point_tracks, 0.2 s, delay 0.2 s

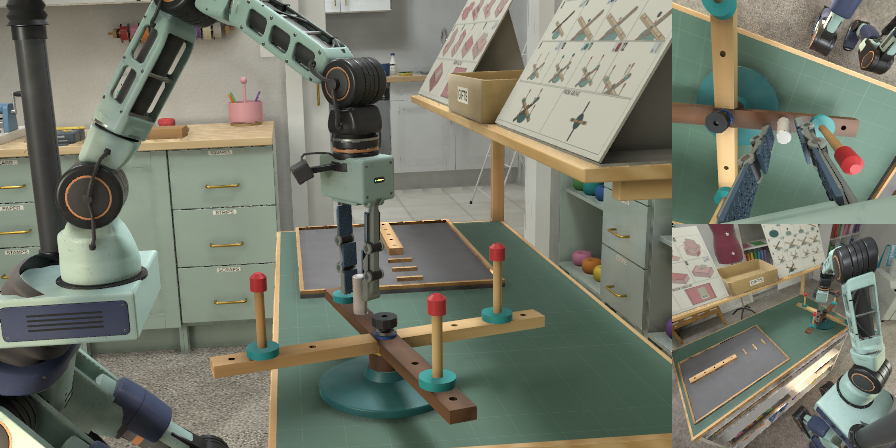R 34 82 1139, 3 97 23, -61 -16 78, 36. Base. Camera 1204, -4 -97 -22
0: (356.3, 197.7, 1.112)
1: (371.3, 284.4, 1.118)
2: (346.6, 276.0, 1.161)
base: (0.000, 0.000, 0.000)

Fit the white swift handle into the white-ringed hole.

0: (354.1, 181.4, 1.107)
1: (369.6, 268.6, 1.112)
2: (344.6, 261.3, 1.155)
